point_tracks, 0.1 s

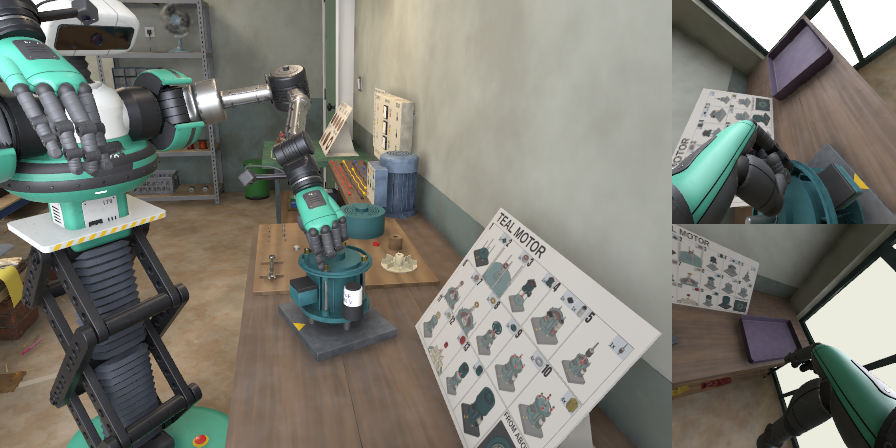R -317 -84 553, 0 94 35, 80 21 -56, 96, tips 15 -12 123, 21 106 124, 4 106 125, -13 107 122, -28 104 102. L -27 71 852, 16 90 40, -35 -33 88, 0, tips 22 -44 81, 17 -52 126, 6 -44 74, -10 -40 66, -22 -38 60. Base. Camera 539, 0 -94 -35
0: (53.2, 48.3, 0.510)
1: (53.4, 148.2, 0.585)
2: (98.9, 160.3, 0.520)
3: (0.015, -0.012, 0.123)
4: (0.021, 0.106, 0.124)
5: (0.004, 0.106, 0.125)
6: (-0.013, 0.107, 0.122)
7: (-0.028, 0.104, 0.102)
10: (308.8, 202.0, 0.804)
11: (318.7, 258.8, 0.861)
12: (322.1, 263.1, 0.843)
13: (0.022, -0.044, 0.081)
14: (0.017, -0.052, 0.126)
15: (0.006, -0.044, 0.074)
16: (-0.010, -0.040, 0.066)
17: (-0.022, -0.038, 0.060)
base: (0.000, 0.000, 0.000)

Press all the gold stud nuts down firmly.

0: (53.1, 48.4, 0.510)
1: (53.2, 148.3, 0.585)
2: (98.7, 160.5, 0.520)
10: (315.7, 201.3, 0.813)
11: (325.5, 257.3, 0.870)
12: (329.2, 261.5, 0.853)
13: (0.021, -0.044, 0.081)
14: (0.016, -0.047, 0.124)
15: (0.006, -0.044, 0.075)
17: (-0.022, -0.038, 0.059)
